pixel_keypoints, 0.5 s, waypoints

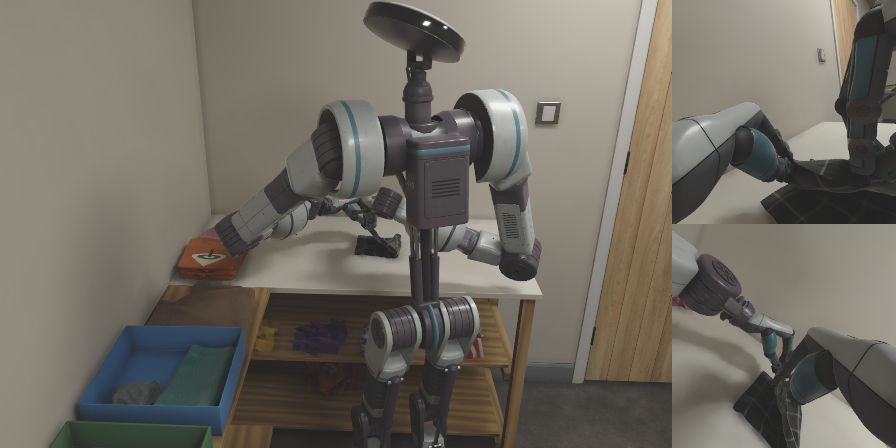R 119 -1 2188, -3 67 74, -9 -74 67, 0, tips 23 50 154, 32 65 156, 6 56 152. L 118 -16 2323, 66 64 40, -49 76 -42, 0, tips 21 -48 154, 30 -65 156, 5 -60 153. Base. Camera 1815, 0 -91 -41

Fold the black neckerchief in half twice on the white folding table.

R539457500537498498535489501t502534485i496476489m501494496 L514445493530481498534476497t504464484i498526489m501507496 B500500500
